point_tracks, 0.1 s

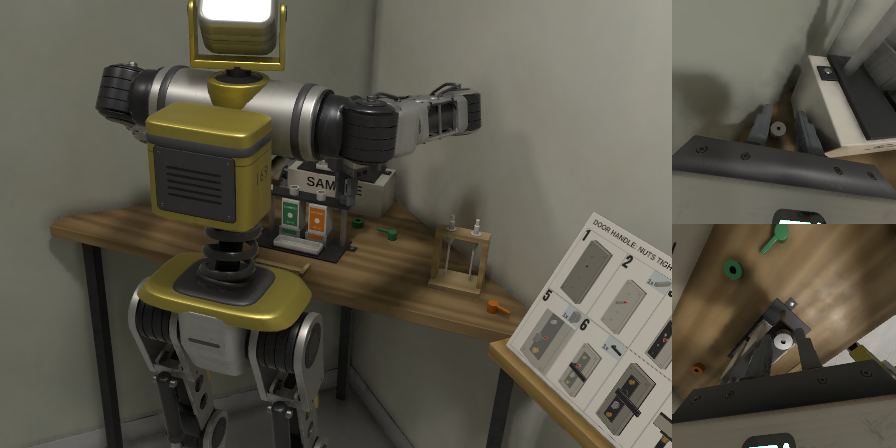R 22 -62 1703, -5 89 45, 59 39 -71, 32. L -145 -136 2014, 46 16 87, 82 29 -48, 32. Base. Camera 848, 5 -89 -45
0: (347.1, 147.9, 1.649)
1: (337.7, 192.3, 1.722)
2: (351.0, 200.5, 1.685)
10: (258.3, 163.6, 1.909)
11: (289.9, 176.0, 2.001)
12: (274.9, 171.1, 2.026)
base: (0.000, 0.000, 0.000)

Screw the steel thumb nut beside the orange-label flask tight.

0: (347.0, 147.5, 1.649)
1: (334.3, 193.4, 1.713)
2: (354.3, 198.5, 1.693)
10: (258.4, 163.7, 1.909)
11: (290.0, 176.0, 2.001)
12: (275.0, 171.1, 2.026)
